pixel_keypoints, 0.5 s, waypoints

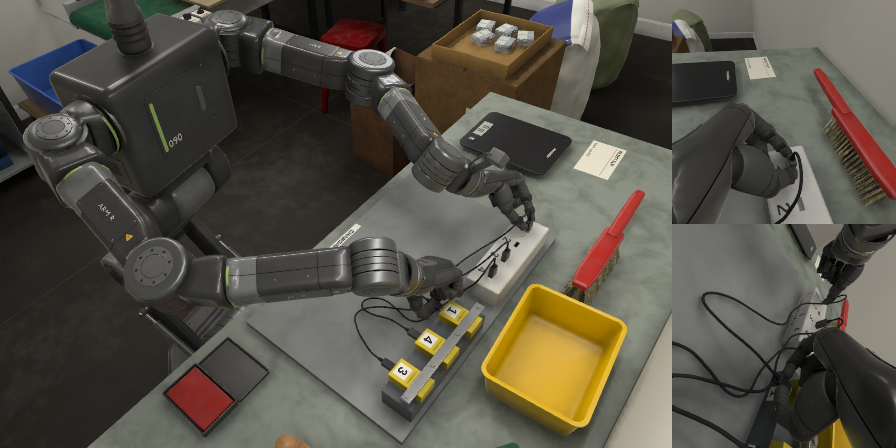R 174 142 880, 35 77 54, 62 -62 49, 3, tips 19 34 106, 18 58 108, 7 45 64, -10 43 57, -22 42 51. L 358 -8 969, 56 80 23, -62 59 -52, 3, tips 13 -34 125, 16 -60 127, 7 -45 65, -10 -42 57, -22 -41 52. Base. Camera 790, -8 -70 -71

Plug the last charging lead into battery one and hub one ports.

R582547499597629501603618498t499508497i502492496m500500500r500500499l500500499 L658413502687495503690487500t503490498i501511497m500500499r500500500l500500500 B500500500
